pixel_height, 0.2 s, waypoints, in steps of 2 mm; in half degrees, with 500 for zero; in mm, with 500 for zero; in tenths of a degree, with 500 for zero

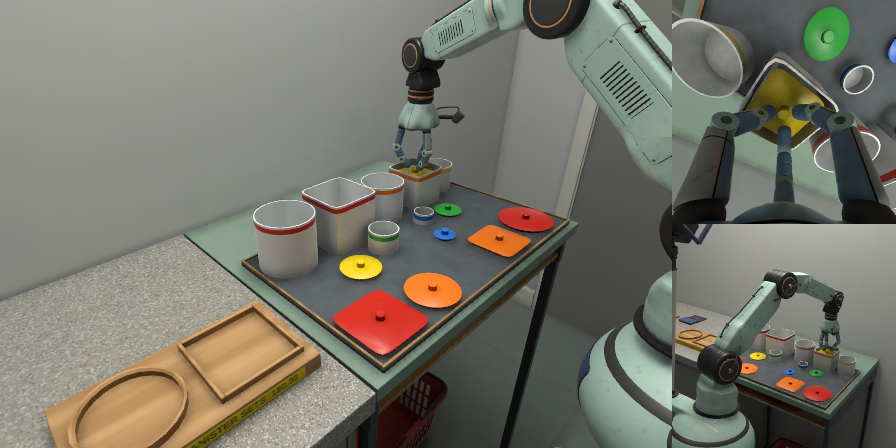R 189 372 998, -1 100 1, -65 0 -76, 22, tips 0 -18 146, 17 10 146, -16 10 147. Base. Camera 1393, -1 48 88, 100 3 0

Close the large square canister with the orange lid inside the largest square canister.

R420155522500504500501t500500500i500500500m500500500 B500500500
